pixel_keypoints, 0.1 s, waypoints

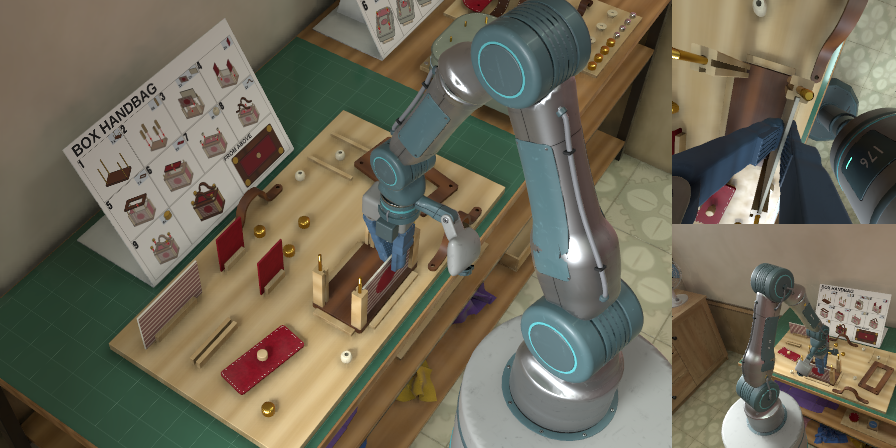R 102 60 1660, 0 64 77, 81 44 -37, 3. Camera 1404, 0 -65 -76

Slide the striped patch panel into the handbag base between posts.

R562483501548543503569561498
